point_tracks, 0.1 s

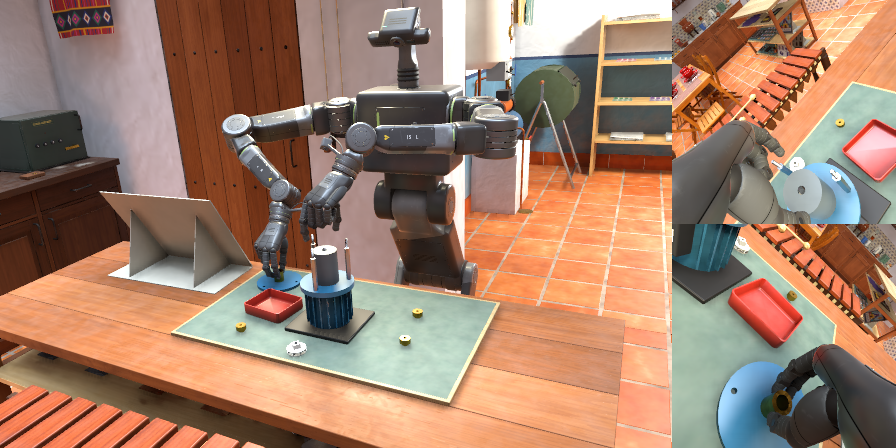R -163 134 1556, 7 94 33, -44 33 -84, 18, tips 16 29 124, 24 62 126, 6 63 125, -10 43 56, -22 42 51. L -34 15 1255, 1 91 41, 77 -27 58, 47, tips 15 -4 125, 15 -88 125, 6 -43 74, -10 -40 66, -21 -39 60. Base. Camera 1519, -7 -94 -33
0: (272.4, 230.7, 1.516)
1: (280.7, 267.8, 1.572)
2: (273.6, 273.3, 1.540)
3: (0.016, 0.029, 0.124)
4: (0.024, 0.062, 0.126)
5: (0.006, 0.063, 0.125)
6: (-0.010, 0.043, 0.056)
7: (-0.022, 0.042, 0.051)
10: (319.2, 179.9, 1.206)
11: (331.5, 225.9, 1.274)
12: (308.5, 233.9, 1.235)
13: (0.015, -0.004, 0.125)
14: (0.015, -0.088, 0.125)
15: (0.006, -0.043, 0.074)
16: (-0.010, -0.040, 0.066)
17: (-0.021, -0.039, 0.060)
base: (0.000, 0.000, 0.000)

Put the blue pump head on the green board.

0: (272.4, 230.4, 1.516)
1: (279.3, 268.6, 1.566)
2: (274.9, 272.0, 1.546)
3: (0.018, 0.052, 0.116)
4: (0.022, 0.049, 0.122)
5: (0.006, 0.053, 0.120)
6: (-0.011, 0.044, 0.055)
7: (-0.021, 0.041, 0.051)
10: (320.1, 179.9, 1.206)
11: (332.4, 225.9, 1.274)
12: (309.4, 233.9, 1.235)
15: (0.006, -0.044, 0.074)
17: (-0.021, -0.039, 0.059)
